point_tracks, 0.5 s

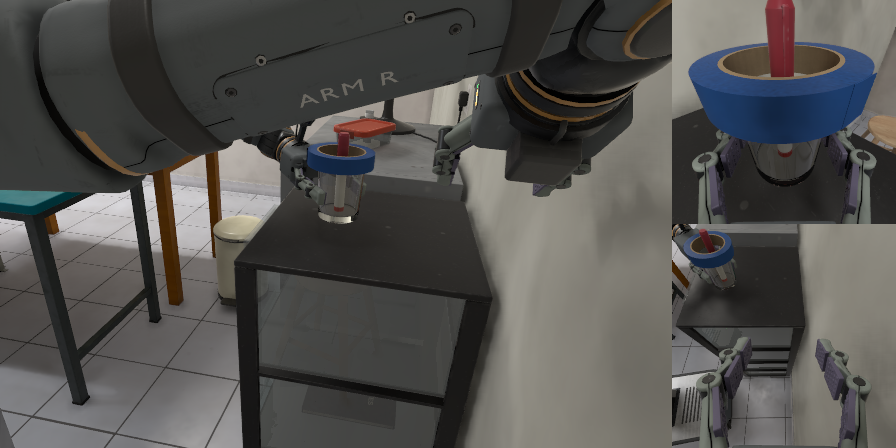R 140 -44 368, 12 25 96, 98 13 -15, 70. L 7 -56 726, 58 52 -63, -80 20 -56, 74. Camera 329, 6 -91 -41
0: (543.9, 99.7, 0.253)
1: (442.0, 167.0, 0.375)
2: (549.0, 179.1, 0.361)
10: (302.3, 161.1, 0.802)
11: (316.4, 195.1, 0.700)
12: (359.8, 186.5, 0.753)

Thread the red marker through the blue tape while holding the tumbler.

0: (543.6, 99.6, 0.253)
1: (441.9, 167.0, 0.375)
2: (549.0, 178.9, 0.361)
10: (283.6, 160.4, 0.868)
11: (297.6, 190.6, 0.768)
12: (334.6, 183.3, 0.818)
